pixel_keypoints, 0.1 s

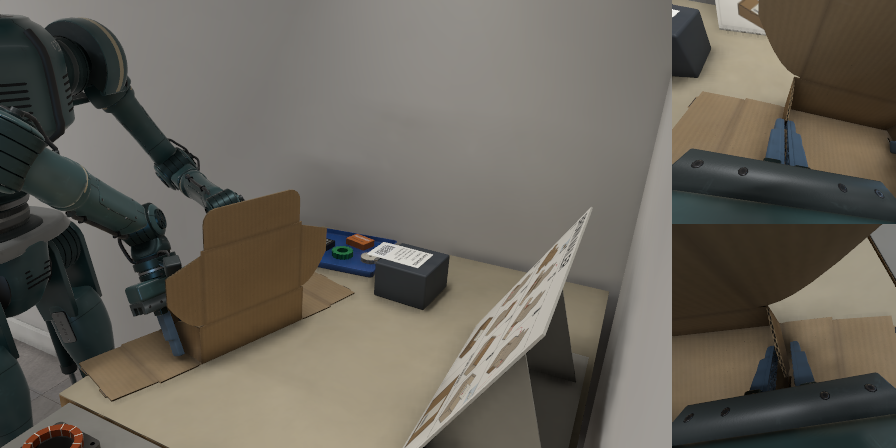R -249 199 945, 32 95 6, -64 26 -72, 20. L -109 119 1092, 57 74 -36, -72 24 -65, 2. Base. Camera 1408, 3 -93 -37

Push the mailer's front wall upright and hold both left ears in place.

R323550485357647485337661484 L410523500438594502446590499 B500500500
